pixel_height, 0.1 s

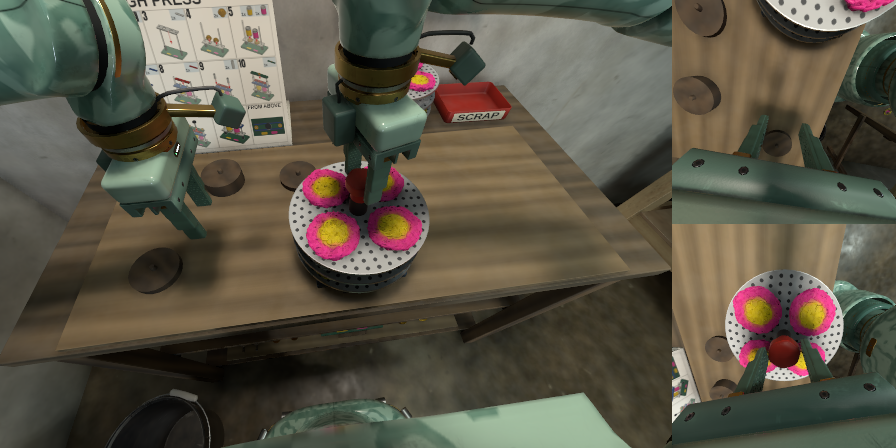R 34 249 235, 0 100 0, 40 0 -91, 46. L -184 285 206, 0 100 0, 13 0 -99, 44. Base. Head -7 56. Camera 429, 0 83 56, 100 0 0

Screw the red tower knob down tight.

R361178181500501500510 L197213145500500500500 B500500500
